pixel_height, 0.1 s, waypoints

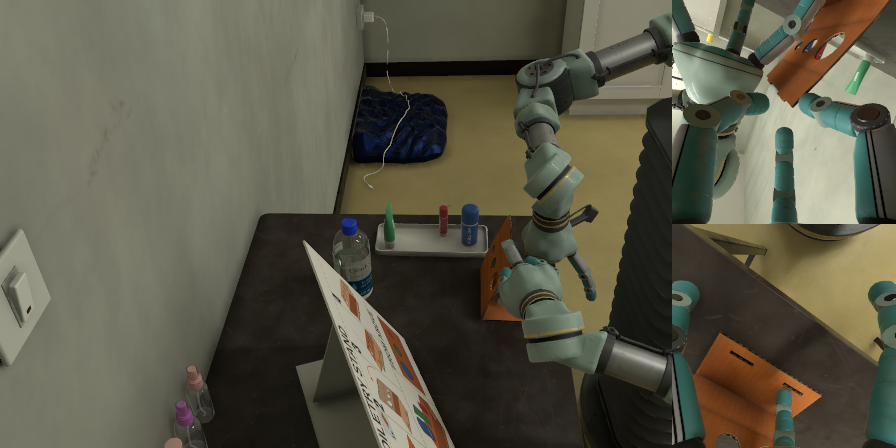R 307 954 1049, 6 99 12, -3 12 -99, 142, tips 0 -82 147, 71 41 147, -71 41 146. L 231 838 967, -3 26 97, -60 77 -22, 30, tips 0 23 146, 20 -11 146, -20 -11 146. Base. Camera 978, -5 60 80, 100 8 0

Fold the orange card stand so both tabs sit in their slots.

R546280020501499497500t500500500m504499502 L473260142501488481501t500500500i500500500m500500500 B500500500
